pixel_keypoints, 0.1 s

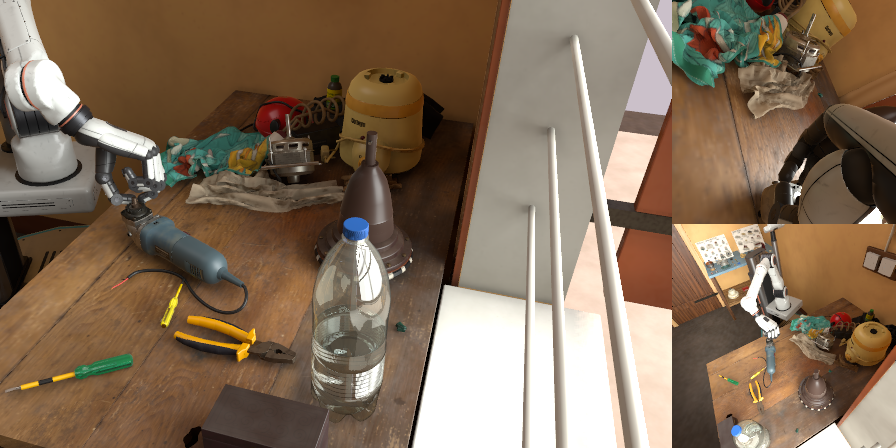R -399 -38 1252, 8 94 33, 91 -21 36, 0, tips 24 56 155, 26 77 158, 9 62 105, -14 57 93, -30 55 85. Base. Camera 1511, 3 -83 -56

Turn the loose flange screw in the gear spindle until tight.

R297384503298472502308471498t501504496i501496496m500500497r500500497l501500497 B500500500
